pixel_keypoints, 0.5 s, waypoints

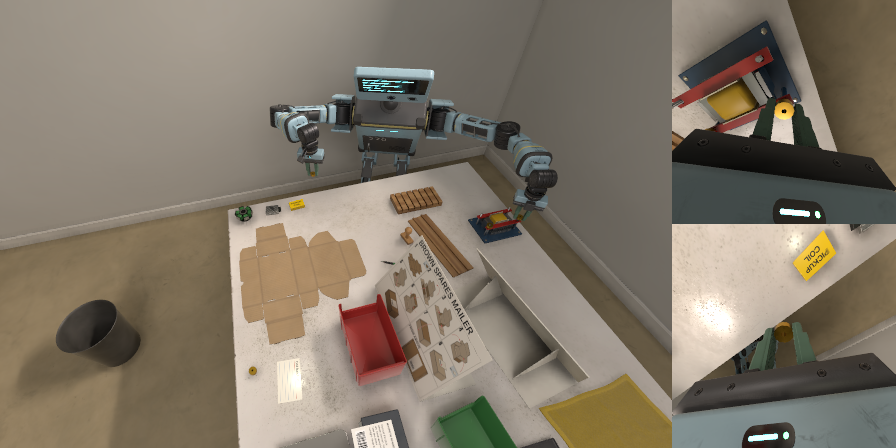R -106 -236 1471, 4 66 75, -98 -11 15, 25. L 776 -32 1345, 3 66 75, 91 29 -29, 24. Base. Camera 1107, -3 -66 -75

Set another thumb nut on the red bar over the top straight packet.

R474390500478423501474422499 L693459504683489506678488501 B500500500
